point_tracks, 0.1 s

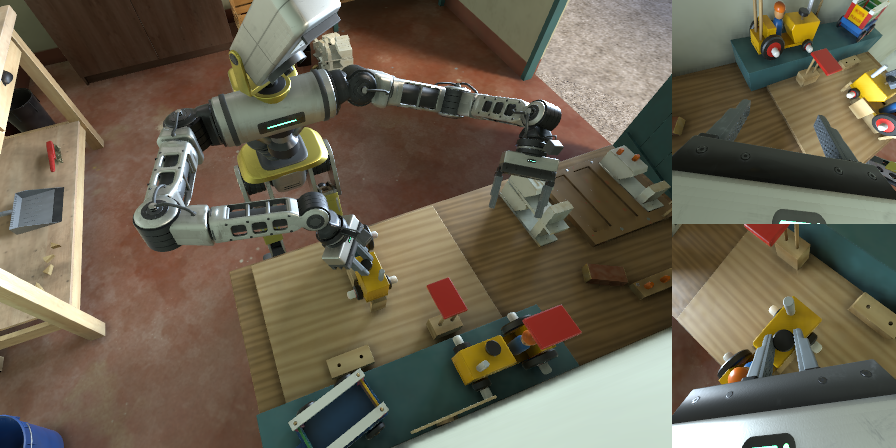R 68 94 843, 54 57 62, -30 82 -49, 27. L 412 -37 831, -21 97 12, -95 -23 20, 90. Base. Camera 918, -5 -54 -84
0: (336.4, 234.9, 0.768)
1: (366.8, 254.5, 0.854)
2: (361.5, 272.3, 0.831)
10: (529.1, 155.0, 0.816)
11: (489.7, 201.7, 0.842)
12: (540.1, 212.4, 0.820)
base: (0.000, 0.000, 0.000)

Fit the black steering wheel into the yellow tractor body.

0: (336.6, 235.5, 0.770)
1: (366.2, 256.9, 0.853)
2: (362.1, 270.7, 0.835)
10: (529.2, 155.4, 0.816)
11: (489.8, 202.0, 0.842)
12: (540.1, 212.7, 0.820)
